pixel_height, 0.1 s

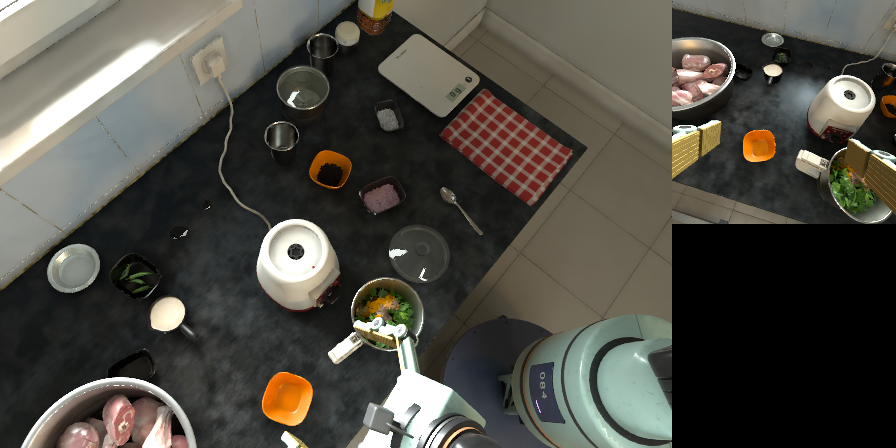R 16 730 29, -51 79 34, 55 0 83, 176. Base. Camera 966, 4 93 36, 100 -4 0

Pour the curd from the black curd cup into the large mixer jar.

R326381215500500500501
